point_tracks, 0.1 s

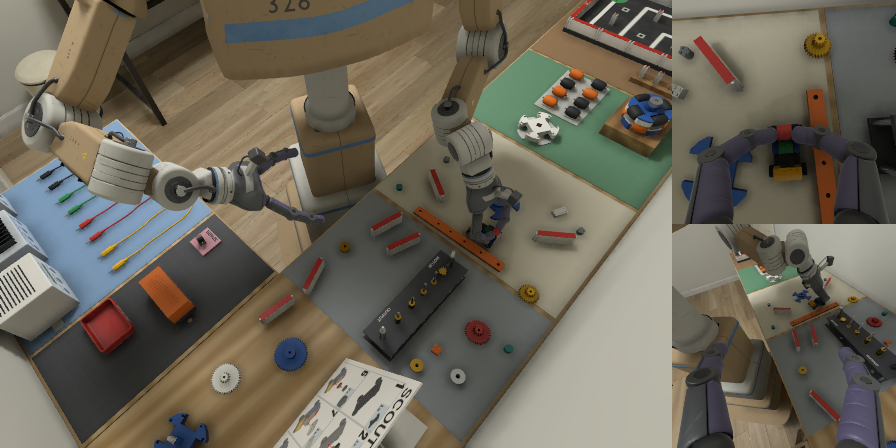R -58 -71 782, 79 -6 60, 35 86 -37, 126, tips 0 -74 146, 0 74 147. L 349 22 934, 42 74 53, -72 62 -31, 14, tips 0 16 129, 0 -15 130. Base. Camera 865, -8 -52 -85
0: (242.1, 184.6, 0.710)
1: (290.6, 152.4, 0.810)
2: (316.2, 218.7, 0.755)
3: (0.000, -0.074, 0.146)
4: (0.000, 0.074, 0.147)
10: (482.3, 190.1, 0.870)
11: (490.6, 238.0, 0.928)
12: (500.0, 228.2, 0.939)
13: (0.000, 0.016, 0.129)
14: (0.000, -0.015, 0.130)
base: (0.000, 0.000, 0.000)

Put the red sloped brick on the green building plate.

0: (242.2, 184.5, 0.710)
1: (290.7, 152.2, 0.810)
2: (316.3, 218.5, 0.755)
10: (483.7, 187.4, 0.862)
11: (491.4, 236.5, 0.920)
12: (502.1, 225.4, 0.931)
13: (0.000, 0.017, 0.129)
14: (0.000, -0.017, 0.130)
